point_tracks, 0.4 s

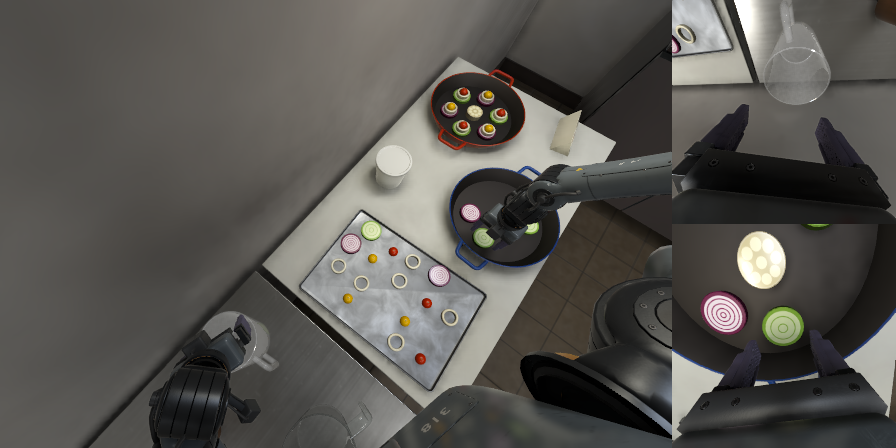R 443 35 888, 0 37 93, 66 70 -27, 70. L -219 216 562, -24 1 97, -82 54 -21, 94. Base. Head -35 69. Camera 1894, 0 -37 -93
0: (507.5, 219.4, 0.777)
1: (473.7, 224.3, 0.901)
2: (498.2, 245.9, 0.876)
10: (206.3, 368.4, 0.446)
11: (189.2, 358.4, 0.551)
12: (244.4, 320.6, 0.574)
base: (0.000, 0.000, 0.000)
head: (-0.612, 1.196)

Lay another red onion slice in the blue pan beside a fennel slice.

0: (488.1, 236.8, 0.736)
1: (454.7, 240.1, 0.859)
2: (481.5, 261.4, 0.837)
10: (206.0, 368.6, 0.446)
11: (188.9, 358.6, 0.550)
12: (244.2, 320.8, 0.574)
head: (-0.610, 1.196)
